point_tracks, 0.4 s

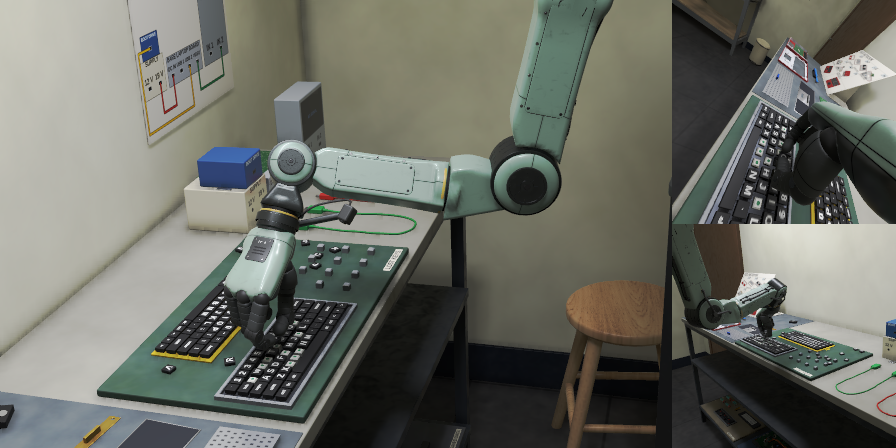R -95 174 1514, 5 92 39, -48 37 -80, 3, tips 22 39 129, 24 68 131, 8 54 76, -13 51 68. Camera 782, -7 -92 -39
0: (264.2, 267.5, 1.467)
1: (274.8, 337.4, 1.523)
2: (266.5, 344.6, 1.505)
3: (0.022, 0.039, 0.129)
4: (0.024, 0.068, 0.131)
5: (0.008, 0.054, 0.076)
6: (-0.013, 0.051, 0.068)

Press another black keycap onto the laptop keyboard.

0: (274.0, 272.6, 1.470)
1: (284.2, 342.4, 1.525)
2: (278.8, 349.0, 1.508)
3: (0.023, 0.046, 0.126)
4: (0.025, 0.063, 0.128)
5: (0.008, 0.053, 0.077)
